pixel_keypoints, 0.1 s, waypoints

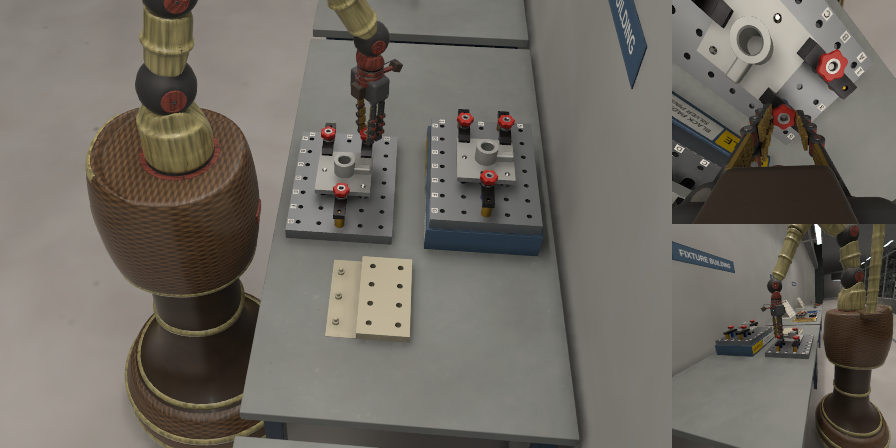R 81 -238 1979, 0 67 74, -63 -58 52, 37. Base. Camera 1427, 0 -67 -74

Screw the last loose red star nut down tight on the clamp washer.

R532304500539370499523350501 B500499500
